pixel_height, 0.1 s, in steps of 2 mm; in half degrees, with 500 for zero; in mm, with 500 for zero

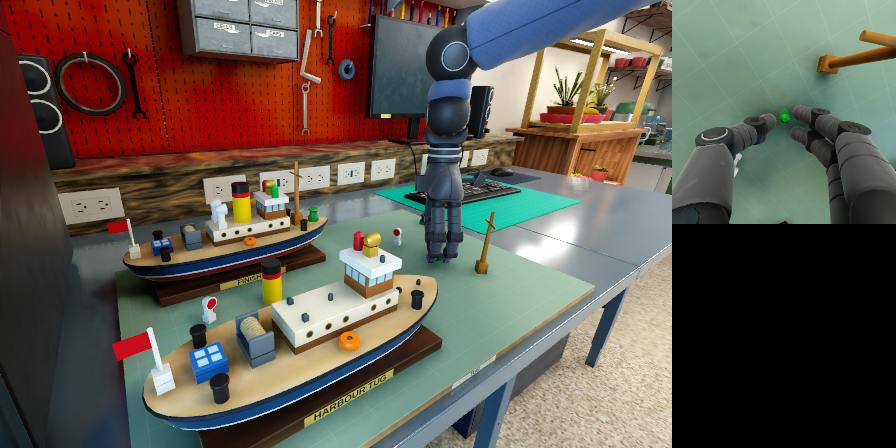R 214 288 611, 4 100 -6, 1 -6 -100, 20, tips 0 -22 177, 15 21 178, -15 20 178. Camera 1174, 1 36 93, 100 -3 0

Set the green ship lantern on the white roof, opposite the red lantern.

R435248443500500500498t500502500i500498500m500498500
